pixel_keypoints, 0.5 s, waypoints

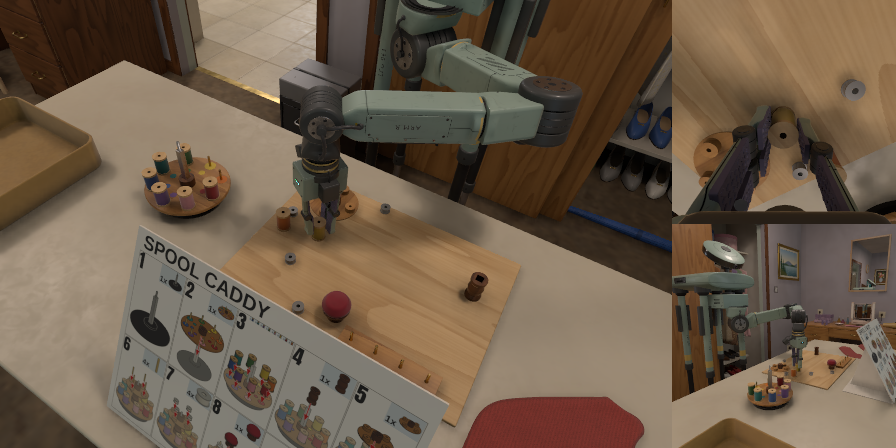R -34 -2 899, -5 68 73, -90 29 -33, 26. Base. Camera 709, 5 -68 -73

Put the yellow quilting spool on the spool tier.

R481410487489479487471487490
